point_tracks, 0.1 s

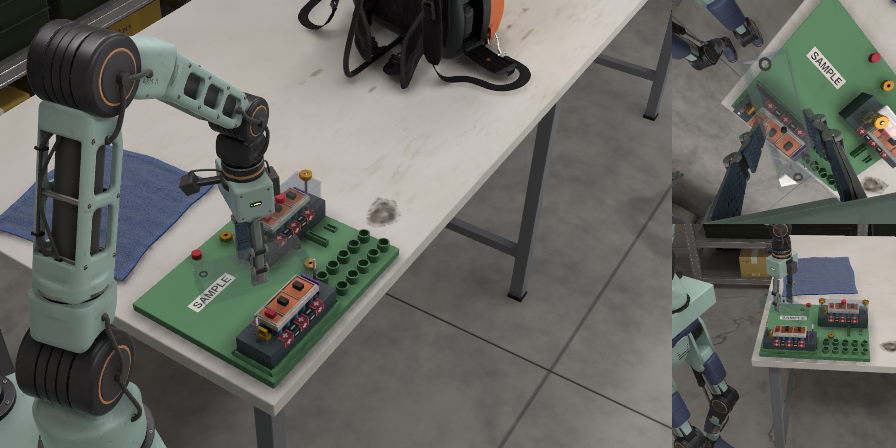R -136 57 1504, 1 76 66, -41 -60 69, 56. Base. Camera 2066, 0 -75 -66
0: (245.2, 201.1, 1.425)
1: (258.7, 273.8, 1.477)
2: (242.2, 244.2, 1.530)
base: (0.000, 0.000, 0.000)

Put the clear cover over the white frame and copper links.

0: (256.2, 201.0, 1.422)
1: (272.4, 272.0, 1.478)
2: (249.5, 245.7, 1.524)
